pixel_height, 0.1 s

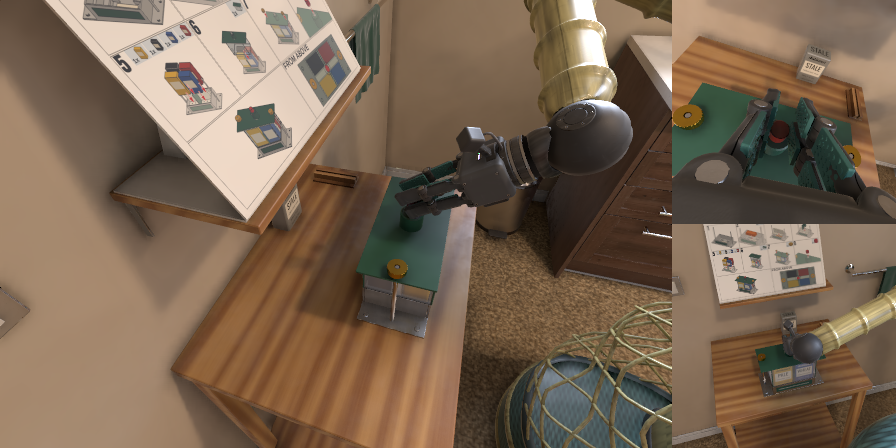R 104 366 414, -77 58 27, 33 0 94, 21. Camera 581, -5 71 70, 100 7 0

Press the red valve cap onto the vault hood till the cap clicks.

R413195217500500500491
